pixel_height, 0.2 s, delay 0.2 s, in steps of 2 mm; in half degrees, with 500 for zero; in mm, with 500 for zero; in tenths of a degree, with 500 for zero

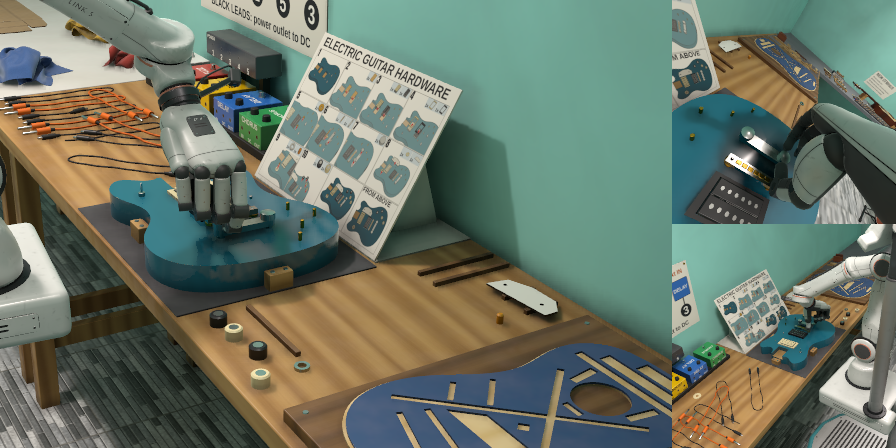R -164 659 1458, 2 100 -4, 52 -4 -85, 13, tips 25 42 155, 25 91 157, 9 61 105, -14 57 93, -31 55 84. Base. Camera 1520, 1 41 91, 100 -2 0

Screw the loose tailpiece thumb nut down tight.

R219228431500500499493t500504500i501495500m500500500r500500500l500500500 B500500500
